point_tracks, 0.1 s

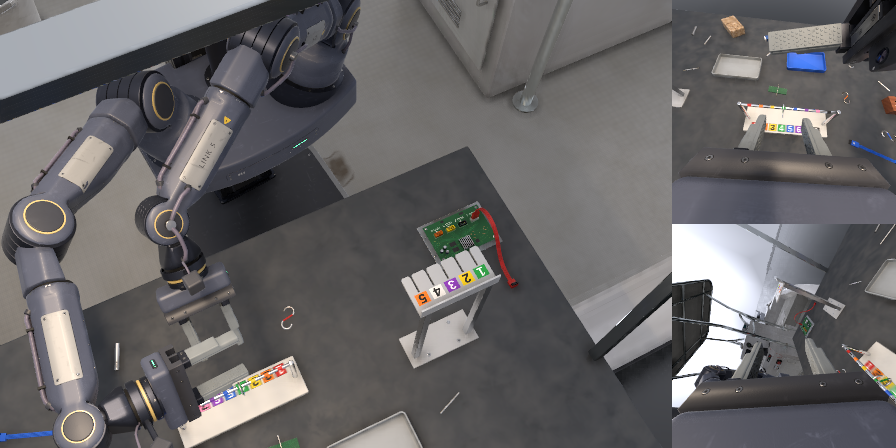R -147 191 1046, 85 -39 34, 13 79 60, 60. L -185 191 1153, 33 88 34, -90 40 -16, 50. Base. Camera 1280, -3 -43 -90
0: (154.7, 395.1, 1.005)
1: (226.9, 336.3, 1.023)
2: (238.5, 374.1, 1.070)
10: (188.6, 278.5, 1.112)
11: (197.9, 352.6, 1.148)
12: (239.1, 333.7, 1.159)
base: (0.000, 0.000, 0.000)

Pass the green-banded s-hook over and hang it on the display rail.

0: (154.7, 395.0, 1.005)
1: (227.0, 336.2, 1.023)
2: (238.6, 374.2, 1.070)
10: (185.1, 271.2, 1.102)
11: (191.9, 347.4, 1.137)
12: (239.0, 325.8, 1.149)
